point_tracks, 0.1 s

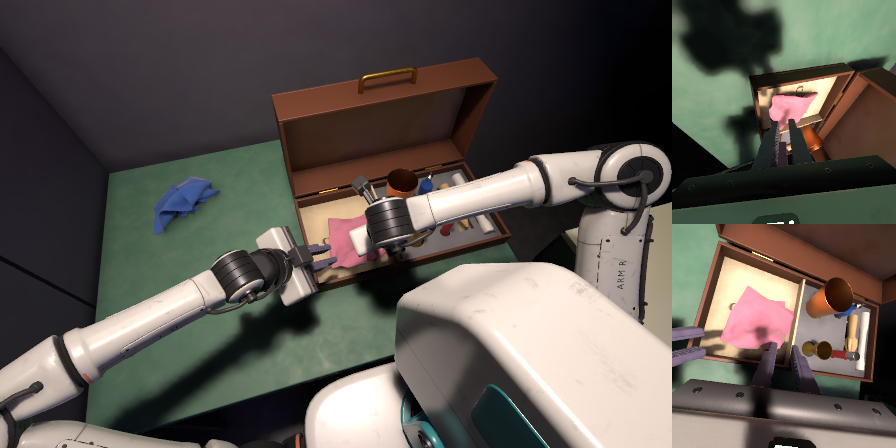R 107 31 747, 11 13 98, 92 -40 -5, 25. L -19 66 717, 48 -4 88, -45 -87 21, 18. Base. Camera 1584, -1 -53 -85
0: (385.4, 231.2, 0.629)
1: (374.2, 241.1, 0.748)
2: (393.3, 232.9, 0.745)
10: (292.7, 262.4, 0.612)
11: (322.2, 246.6, 0.721)
12: (330.0, 262.5, 0.713)
base: (0.000, 0.000, 0.000)

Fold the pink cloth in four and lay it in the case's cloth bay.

0: (381.2, 231.8, 0.628)
1: (369.9, 241.9, 0.747)
2: (388.8, 233.3, 0.745)
10: (288.7, 264.8, 0.609)
11: (317.9, 248.2, 0.719)
12: (326.0, 263.9, 0.712)
base: (0.000, 0.000, -0.015)
